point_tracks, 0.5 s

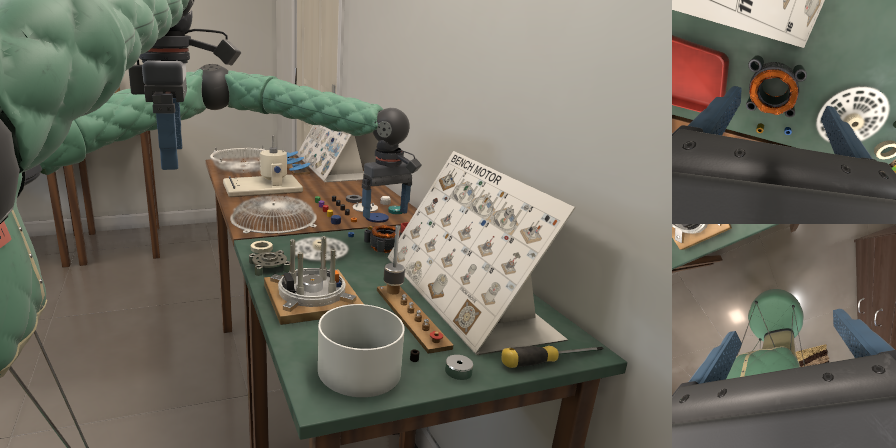R -228 -103 745, -3 94 35, 22 35 -91, 110. L 124 -34 1330, -3 94 35, -91 12 -41, 96. Camera 540, 3 -94 -35
0: (164.0, 59.1, 0.703)
1: (173.8, 139.4, 0.804)
2: (168.2, 160.1, 0.685)
10: (387.6, 162.4, 1.288)
11: (364.0, 212.1, 1.306)
12: (404.4, 206.8, 1.353)

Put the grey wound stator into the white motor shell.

0: (163.9, 59.0, 0.703)
1: (173.7, 139.1, 0.804)
2: (168.0, 160.0, 0.686)
10: (389.7, 171.3, 1.313)
11: (366.7, 220.1, 1.330)
12: (406.0, 214.4, 1.379)
